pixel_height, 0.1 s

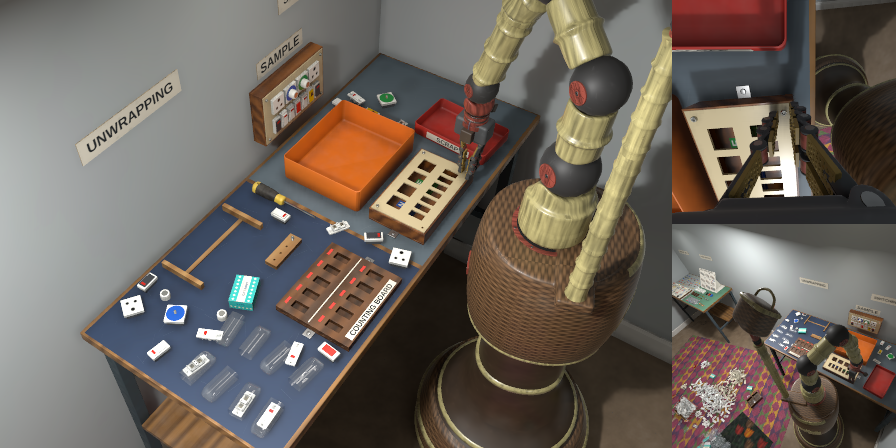R 355 1409 1452, 0 100 0, 80 1 -59, 16. Base. Camera 1474, 0 75 66, 100 0 0

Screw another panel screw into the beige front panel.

R467167064500440500500 B500500500
